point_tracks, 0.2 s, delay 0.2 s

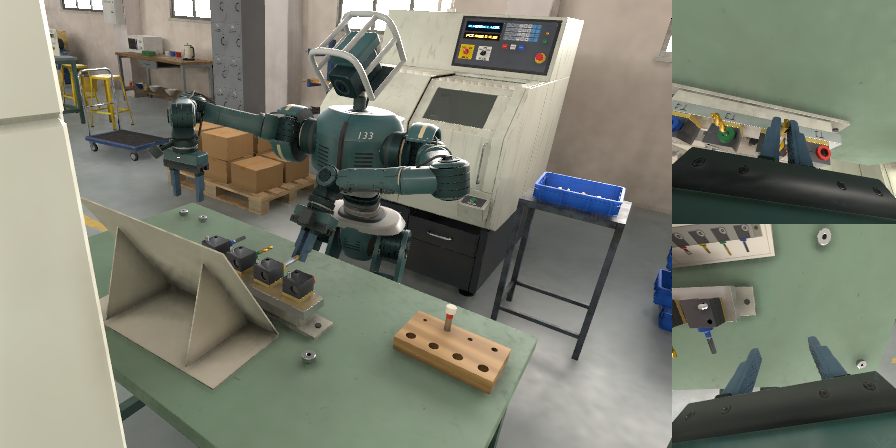R -396 -80 1217, -6 91 41, -91 -23 35, 66. L -91 79 1132, -38 92 -10, 81 28 -51, 11. Base. Camera 631, 6 -91 -41
0: (184.2, 149.5, 1.168)
1: (200.3, 196.4, 1.202)
2: (175.0, 189.9, 1.233)
10: (317.0, 210.6, 1.143)
11: (303.4, 256.7, 1.124)
12: (293.9, 252.8, 1.139)
base: (0.000, 0.000, 0.000)

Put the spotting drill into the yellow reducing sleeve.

0: (184.2, 149.5, 1.168)
1: (200.3, 196.3, 1.202)
2: (175.0, 189.9, 1.232)
10: (315.7, 211.2, 1.139)
11: (300.4, 256.8, 1.122)
12: (294.1, 254.3, 1.132)
